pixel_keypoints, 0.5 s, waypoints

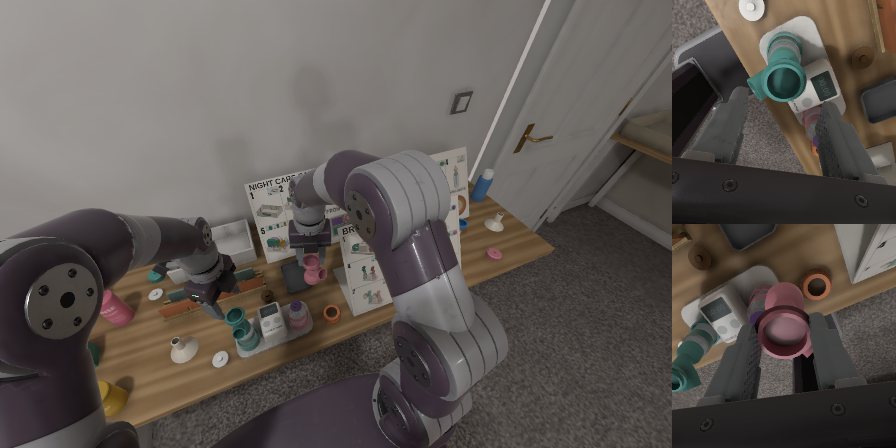R -64 89 685, -4 70 71, 99 -5 11, 42. L -256 178 611, 0 70 71, 23 -69 68, 58. Base. Camera 811, 0 -70 -71

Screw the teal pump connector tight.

R470517504463567500482558510 L372569500398592500380637500 B500500500
